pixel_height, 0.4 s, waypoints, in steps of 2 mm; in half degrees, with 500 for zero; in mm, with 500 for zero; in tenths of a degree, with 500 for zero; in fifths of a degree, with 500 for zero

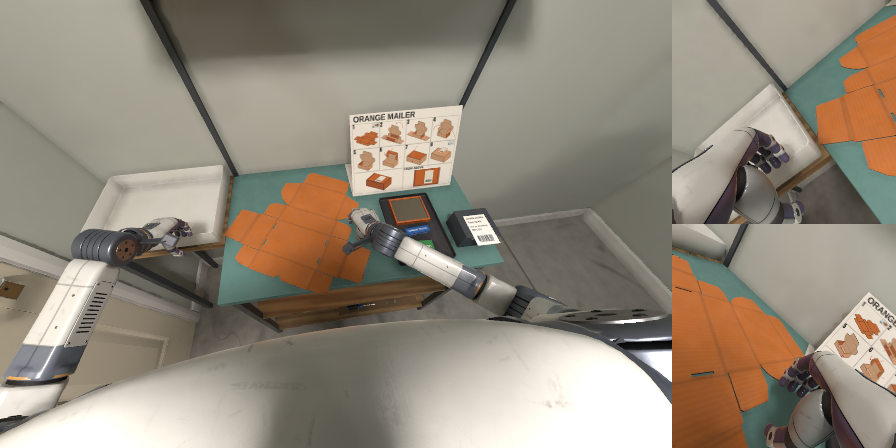R 68 665 406, -9 97 23, -34 -24 91, 49, tips 15 15 124, 21 79 125, 4 80 125, -12 79 122, -27 83 109. L -450 589 312, 0 100 3, 11 3 -99, 50, tips 15 -14 124, 21 -79 126, 4 -79 125, -12 -79 122, -27 -83 109. Base. Head -9 57. Camera 1568, 0 84 54, 100 0 0

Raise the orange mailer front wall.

R355228451500500500492t500505500i500495499m500496499r500496500l500494500 L213222477514511500491t500495500i500505500m500504500r500504500l500506500 B500499500 E500500
